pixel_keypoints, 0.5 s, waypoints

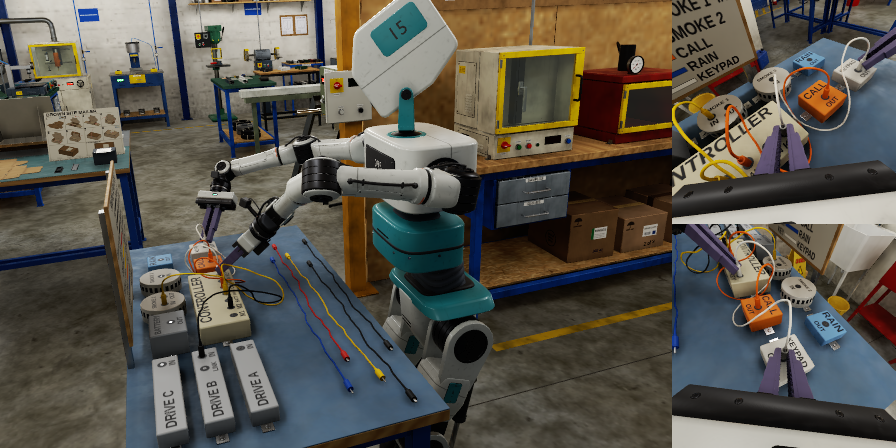R -425 46 1876, -15 89 -43, -97 -6 23, 12. L -320 124 1611, -67 61 43, 27 -33 90, 12. Base. Camera 720, -4 -94 -34

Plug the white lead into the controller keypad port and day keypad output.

R379478501374526503368525502 L412532503389568500385572506 B500500500
